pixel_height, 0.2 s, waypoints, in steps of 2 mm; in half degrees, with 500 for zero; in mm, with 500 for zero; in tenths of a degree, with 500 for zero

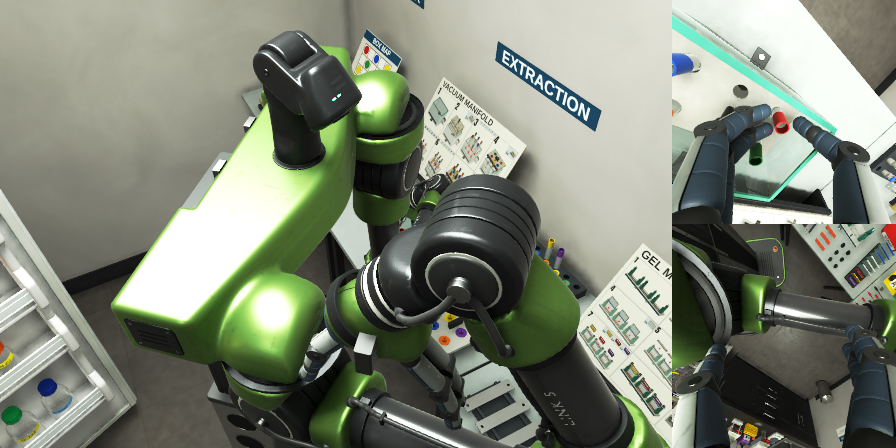R 6 512 282, 0 100 0, 95 0 -30, 126, tips 0 -75 146, 12 74 147, -12 74 147. L 104 1234 1187, -18 98 11, -82 -21 54, 22, tips 0 18 145, 12 -22 147, -12 -19 147. Base. Camera 2148, -5 71 70, 100 7 0

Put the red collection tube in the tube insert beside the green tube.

R378384818500500500500 L401222473500502499509t500508501i500498500m500499500 B500500500
